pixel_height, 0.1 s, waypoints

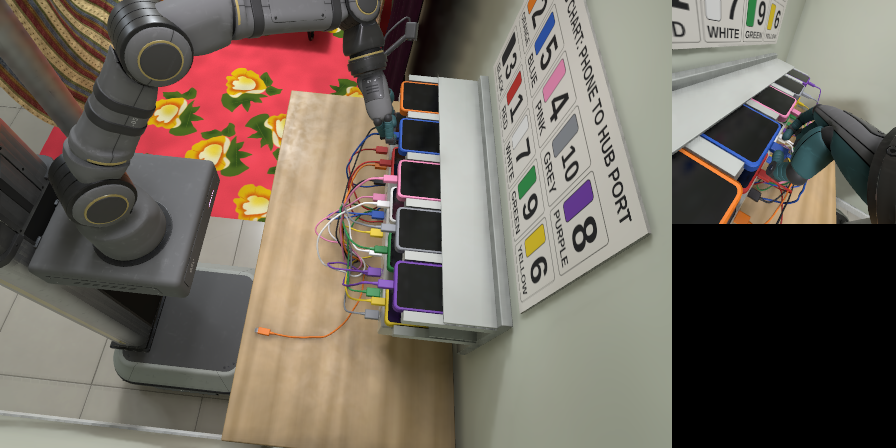R 127 585 488, 42 91 -8, -9 -4 -100, 10, tips 14 23 90, 15 54 92, 6 37 54. Base. Camera 832, 4 89 46, 100 -4 0

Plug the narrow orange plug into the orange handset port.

R388128269500500500503t500499500i499503500m500500506 B501500500
